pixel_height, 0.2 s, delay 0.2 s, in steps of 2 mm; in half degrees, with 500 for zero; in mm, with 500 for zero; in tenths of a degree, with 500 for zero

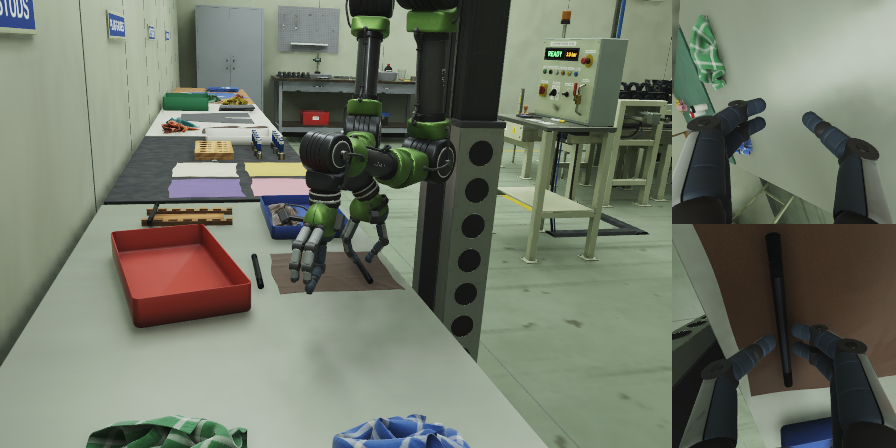R 78 463 1301, -10 99 -2, -98 -10 -19, 17, tips 0 -18 145, 12 17 146, -12 17 146. L -38 397 976, -20 77 -61, 24 64 73, 40, tips 0 29 145, 12 -28 146, -12 -28 146. Base. Camera 1316, 1 29 96, 100 -4 0

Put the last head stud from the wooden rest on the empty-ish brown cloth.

R352246436497500517501t500500500i500500500m500500500 L305279460500500500501t500500500i500500500m500500500 B500500500
